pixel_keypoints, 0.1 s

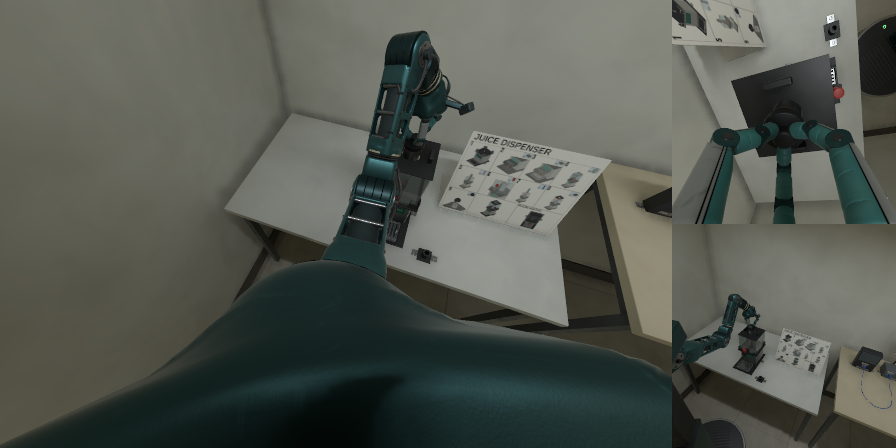R 223 -242 620, 13 41 90, -90 44 -7, 17, tips 0 -16 151, 14 8 151, -16 9 151. Base. Camera 792, 0 -47 -88

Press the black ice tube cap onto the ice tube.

R593308507587364507573373502t500527483i466482473m534480473 B500500500
